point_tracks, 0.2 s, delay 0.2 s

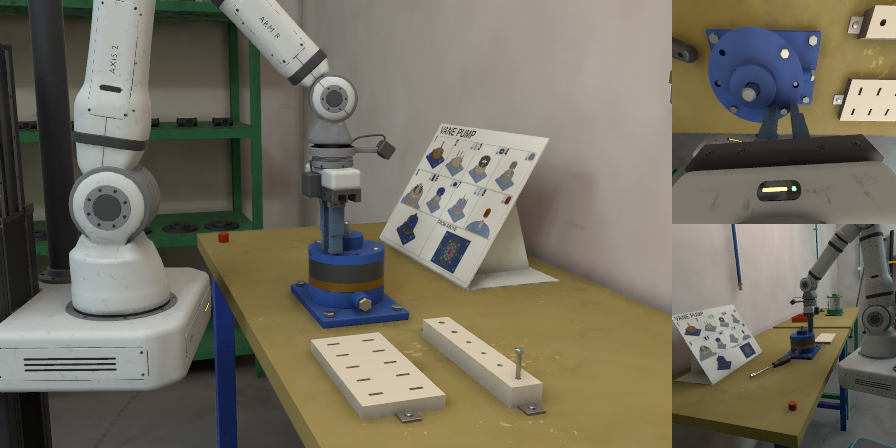R -6 31 1099, 0 98 21, 40 19 -90, 18. Base. Camera 368, 0 -98 -20
0: (331.3, 165.9, 1.074)
1: (326.3, 240.1, 1.116)
2: (335.9, 245.3, 1.082)
base: (0.000, 0.000, 0.000)

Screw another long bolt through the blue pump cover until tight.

0: (331.0, 165.7, 1.075)
1: (319.7, 241.6, 1.105)
2: (342.6, 243.5, 1.093)
